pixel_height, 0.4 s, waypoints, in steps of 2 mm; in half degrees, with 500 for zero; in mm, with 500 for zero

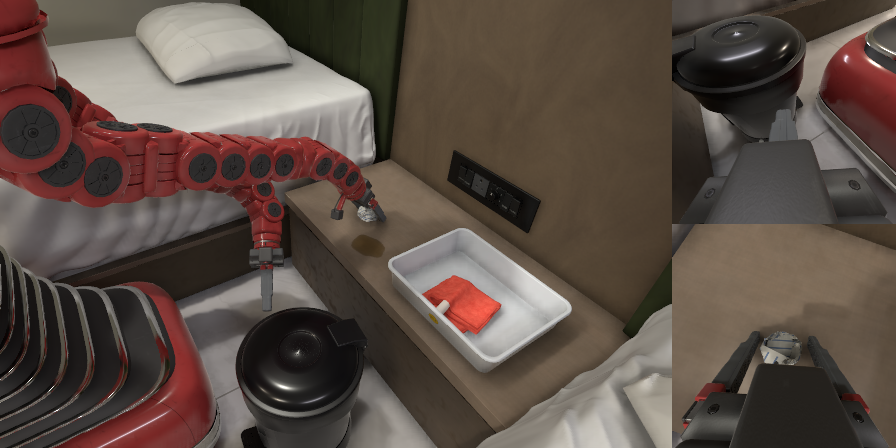R 114 717 970, 39 82 43, 74 0 -67, 71. L -146 792 686, 7 53 -84, -100 0 -8, 0. Camera 1043, 1 62 79, 100 -2 0

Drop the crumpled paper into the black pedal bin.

R370212161501500499494 L266305125500500500500
